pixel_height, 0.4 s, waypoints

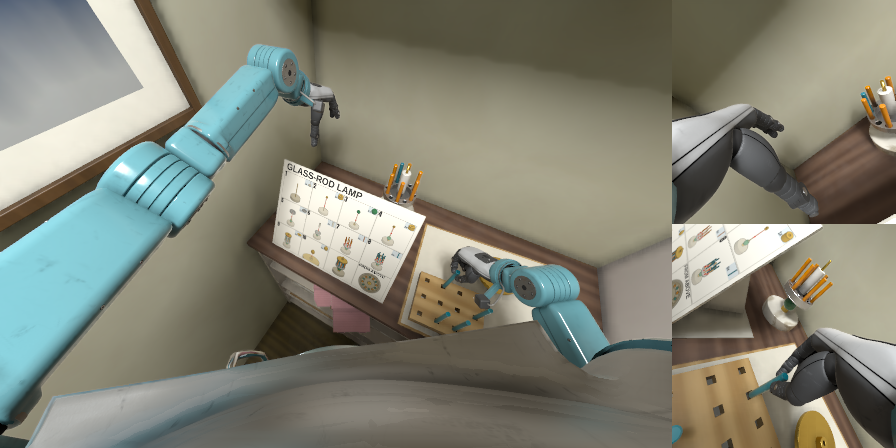R 328 575 236, 0 100 0, -15 0 99, 0, tips 15 37 124, 16 59 124, 6 44 68. L -29 345 557, 10 99 12, -47 15 -87, 96, tips 15 12 123, 21 -106 124, 4 -106 125. Base. Camera 700, 0 82 57, 100 0 0

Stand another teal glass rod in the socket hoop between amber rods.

R460249177501513500500t502514495i502488496m500500496 L324127356 B500500500
